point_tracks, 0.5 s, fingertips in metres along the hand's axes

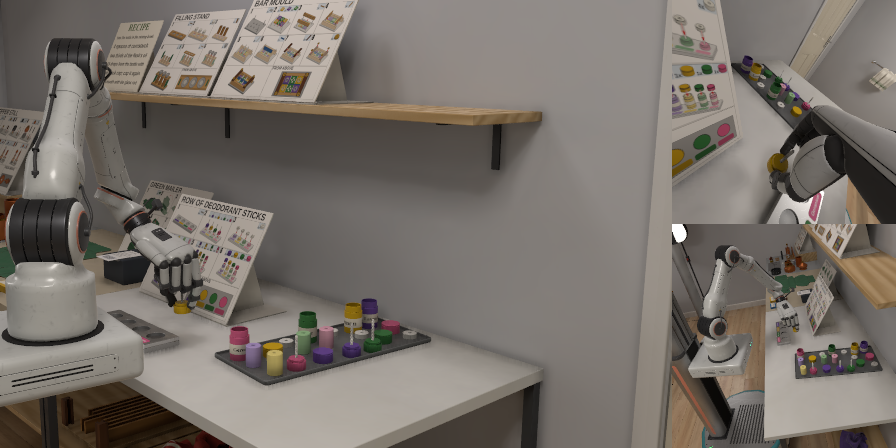R -364 179 1933, 9 96 26, 86 6 -50, 19, tips 21 39 176, 21 95 178, 9 64 89, -14 61 79, -31 59 72. Base. Camera 626, 1 -98 -19
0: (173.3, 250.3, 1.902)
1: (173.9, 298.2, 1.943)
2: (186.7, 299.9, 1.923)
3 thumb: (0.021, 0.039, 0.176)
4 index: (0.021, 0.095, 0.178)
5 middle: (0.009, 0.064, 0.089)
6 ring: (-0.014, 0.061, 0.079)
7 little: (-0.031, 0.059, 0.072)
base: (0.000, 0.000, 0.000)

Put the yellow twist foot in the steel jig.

0: (125.8, 254.3, 1.921)
1: (129.0, 302.0, 1.957)
2: (136.4, 303.2, 1.946)
3 thumb: (0.022, 0.050, 0.174)
4 index: (0.023, 0.085, 0.175)
7 little: (-0.030, 0.059, 0.072)
